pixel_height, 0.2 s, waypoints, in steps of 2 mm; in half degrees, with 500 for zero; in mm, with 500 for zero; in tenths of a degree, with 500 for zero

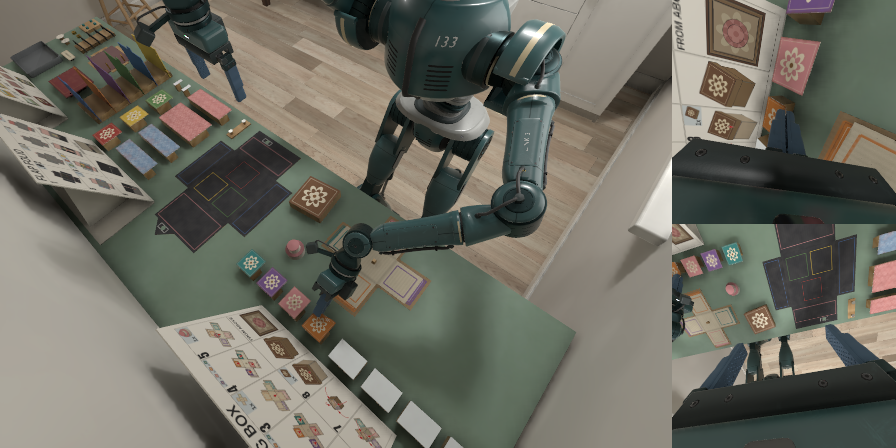R -268 424 582, 0 100 0, -74 0 67, 110. L -101 777 210, -48 72 -50, 46 70 55, 0. Base. Camera 1643, -7 87 49, 100 8 0

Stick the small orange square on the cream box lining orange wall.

R220081610 L319309435509500510499 B500500500
